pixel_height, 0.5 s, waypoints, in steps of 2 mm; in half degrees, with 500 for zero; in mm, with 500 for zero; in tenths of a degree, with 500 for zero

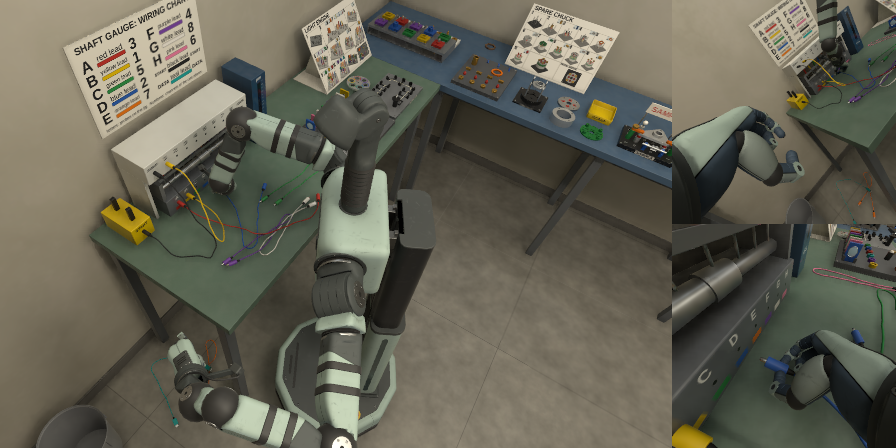R -330 1219 1088, -60 78 18, 56 26 79, 2, tips 13 28 90, 16 48 91, 5 38 53, -8 36 47. L -243 1006 397, -3 91 41, 64 33 -69, 14, tips 14 -21 90, 14 -58 92, 5 -37 62, -8 -34 56. Base. Camera 2106, 7 79 62, 100 -8 0

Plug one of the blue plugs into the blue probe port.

R209184444500502499498t503514493i503486491m500500500r500500500 L193350550500500500499t500500500i500500500m500500500r500500500 B500500500
